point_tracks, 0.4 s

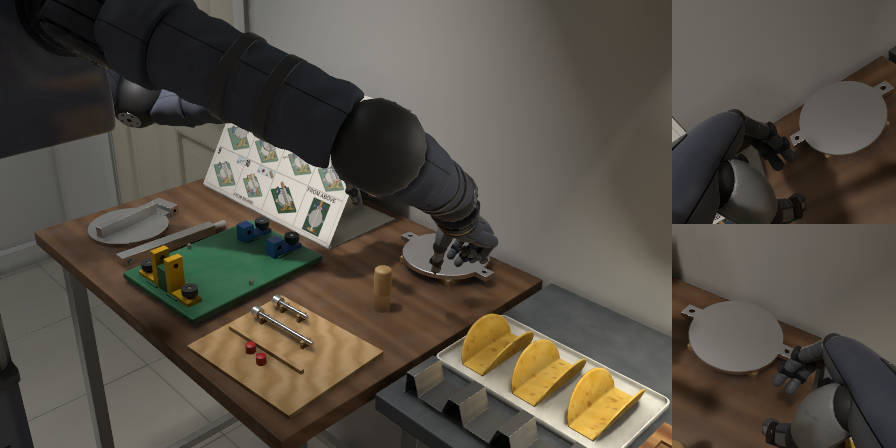R 181 60 1205, -23 72 66, 75 -30 59, 31, tips 15 23 124, 24 70 126, 6 70 125, -10 41 66, -21 39 59. L 53 -53 1312, 9 93 36, -75 30 -59, 31, tips 15 -24 124, 24 -70 126, 6 -70 125, -10 -41 65, -22 -39 60. Base. Camera 699, 0 -89 -46
0: (471.9, 205.9, 1.127)
1: (435.4, 265.1, 1.190)
2: (456.3, 254.9, 1.220)
3: (0.015, 0.023, 0.124)
4: (0.024, 0.070, 0.126)
5: (0.006, 0.070, 0.125)
6: (-0.010, 0.041, 0.066)
7: (-0.021, 0.039, 0.059)
10: (359.7, 127.1, 1.268)
11: (354.1, 197.1, 1.297)
12: (375.1, 189.2, 1.327)
13: (0.015, -0.024, 0.124)
14: (0.024, -0.070, 0.126)
15: (0.006, -0.070, 0.125)
16: (-0.010, -0.041, 0.065)
17: (-0.022, -0.039, 0.060)
base: (0.000, 0.000, 0.000)

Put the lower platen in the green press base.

0: (472.1, 205.9, 1.127)
1: (435.5, 265.2, 1.190)
2: (456.5, 254.9, 1.221)
3: (0.015, 0.024, 0.125)
5: (0.006, 0.069, 0.125)
6: (-0.010, 0.041, 0.065)
10: (360.0, 127.3, 1.269)
11: (354.4, 197.3, 1.297)
12: (375.4, 189.3, 1.327)
13: (0.016, -0.023, 0.124)
16: (-0.010, -0.041, 0.066)
17: (-0.021, -0.039, 0.060)
base: (0.094, 0.000, 0.000)
